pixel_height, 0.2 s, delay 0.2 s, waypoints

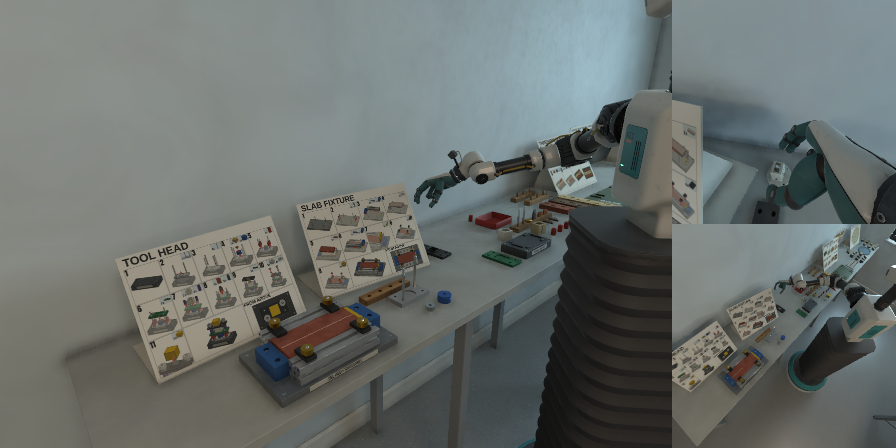R 311 493 1534, -53 77 -35, -56 -1 83, 56, tips 15 11 124, 23 82 125, 7 83 125, -10 40 66, -21 39 60. Base. Camera 664, -1 35 94, 100 4 0

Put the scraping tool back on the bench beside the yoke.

done
